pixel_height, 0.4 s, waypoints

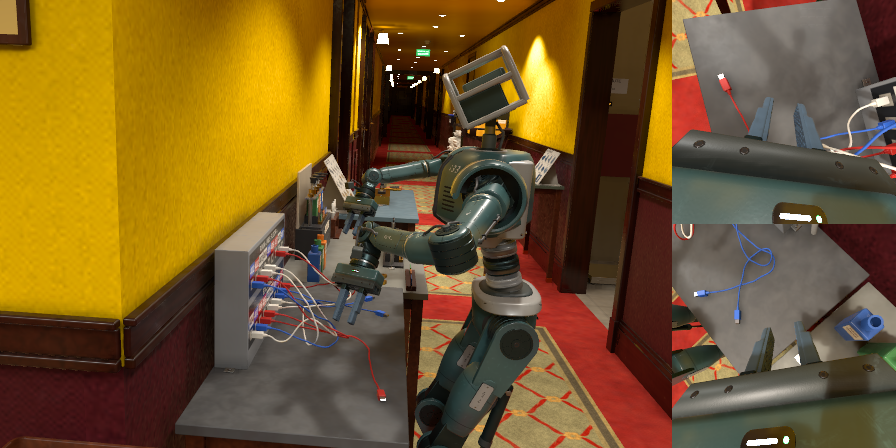R 67 453 2090, -33 82 -46, -82 0 58, 29. L 39 500 1368, -30 81 -49, -85 0 52, 29. Base. Camera 645, 1 20 98, 100 -4 0

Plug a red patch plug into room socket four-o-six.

R350230192 L372351088501444499500 B500500500
